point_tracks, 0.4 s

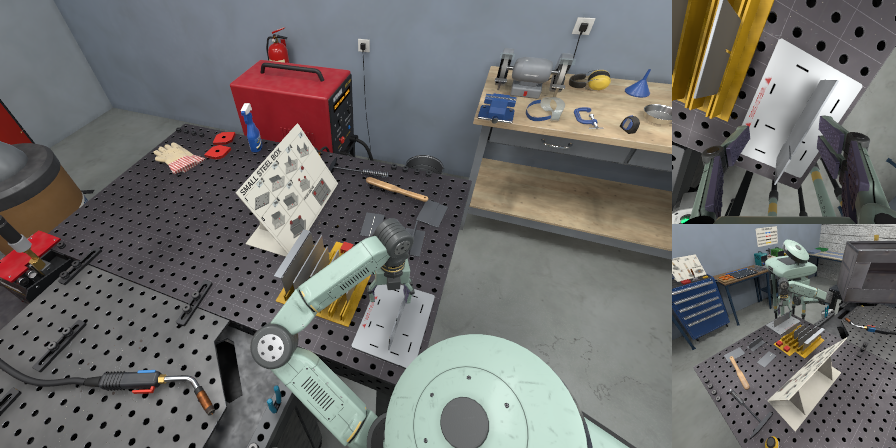R 149 199 1017, 7 68 73, 100 -8 -2, 84. Base. Camera 1001, -7 -69 -72
0: (390.4, 269.2, 0.929)
1: (370.0, 296.1, 1.017)
2: (407.3, 293.2, 1.016)
base: (0.000, 0.000, 0.000)

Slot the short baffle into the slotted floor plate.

0: (370.9, 254.6, 0.945)
1: (362.0, 280.0, 1.037)
2: (379.7, 281.9, 1.028)
